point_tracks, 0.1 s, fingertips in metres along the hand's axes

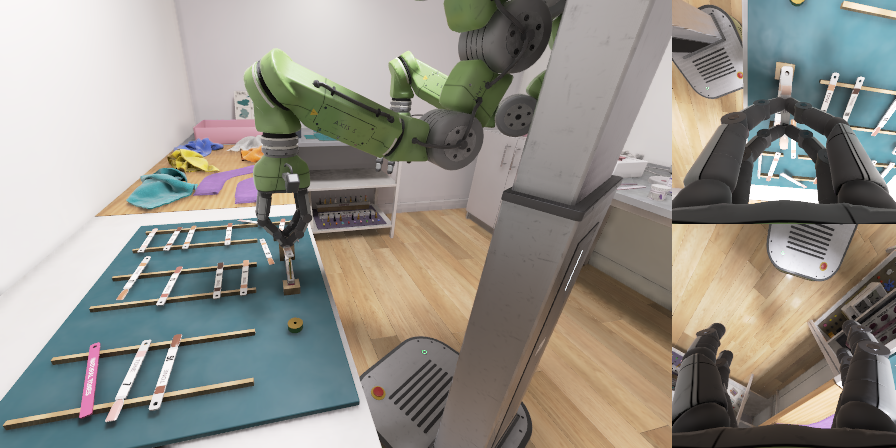R 179 -186 925, -2 90 44, -55 35 -76, 126, tips 18 -74 147, 18 74 147, -18 74 147, -18 -74 147. L -94 19 559, -2 90 43, -94 12 -31, 0, tips 19 6 146, 18 -6 147, -18 -6 147, -18 9 147. Base. Camera 370, 2 -90 -44
0: (397.9, 121.0, 0.872)
1: (402.7, 157.5, 0.980)
2: (383.4, 167.2, 0.869)
3 thumb: (0.018, -0.074, 0.147)
4 index: (0.018, 0.074, 0.147)
5 middle: (-0.018, 0.074, 0.147)
6 ring: (-0.018, -0.074, 0.147)
10: (280.5, 169.9, 0.508)
11: (278.6, 234.1, 0.556)
12: (289.3, 232.7, 0.562)
13 thumb: (0.019, 0.006, 0.146)
14 index: (0.018, -0.006, 0.147)
15 middle: (-0.018, -0.006, 0.147)
16 ring: (-0.018, 0.009, 0.147)
base: (0.000, 0.000, 0.000)

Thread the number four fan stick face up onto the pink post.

0: (397.9, 121.0, 0.872)
1: (402.7, 157.6, 0.980)
2: (383.4, 167.2, 0.869)
10: (282.8, 169.9, 0.521)
11: (281.1, 232.1, 0.571)
12: (291.9, 231.1, 0.575)
13 thumb: (0.019, -0.005, 0.141)
14 index: (0.018, 0.013, 0.137)
15 middle: (-0.018, 0.013, 0.137)
16 ring: (-0.018, -0.011, 0.137)
